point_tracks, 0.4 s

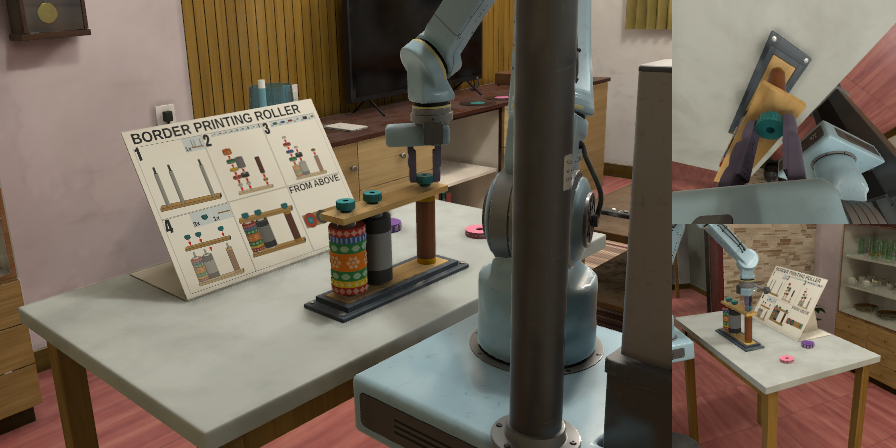R 165 -85 1299, 6 95 30, 100 -4 -8, 28. Base. Camera 489, -5 -95 -30
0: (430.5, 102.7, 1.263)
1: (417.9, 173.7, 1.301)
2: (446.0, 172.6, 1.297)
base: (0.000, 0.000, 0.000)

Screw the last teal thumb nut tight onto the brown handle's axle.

0: (428.5, 103.7, 1.255)
1: (421.2, 173.1, 1.304)
2: (438.7, 176.2, 1.276)
